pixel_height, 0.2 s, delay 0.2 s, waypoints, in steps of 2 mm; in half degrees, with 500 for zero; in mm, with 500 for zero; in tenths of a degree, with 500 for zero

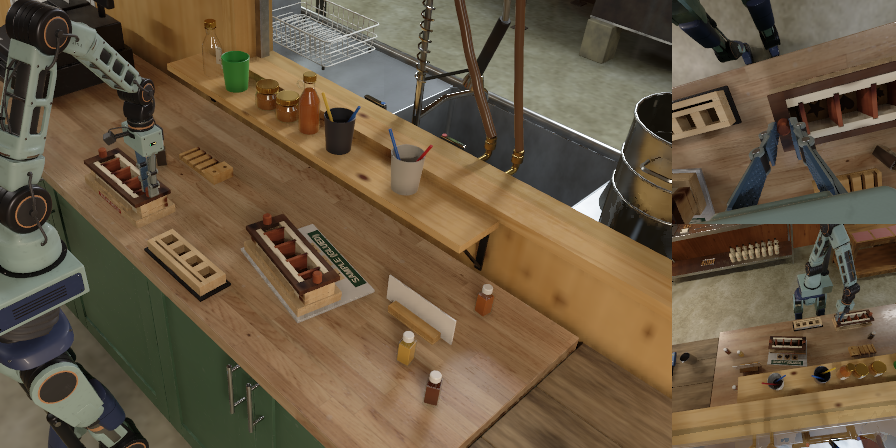R -445 1090 1541, 0 100 -1, -69 1 73, 21. Base. Camera 2103, 3 61 79, 100 -4 0

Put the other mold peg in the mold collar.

R149185506501501499512 B500500500
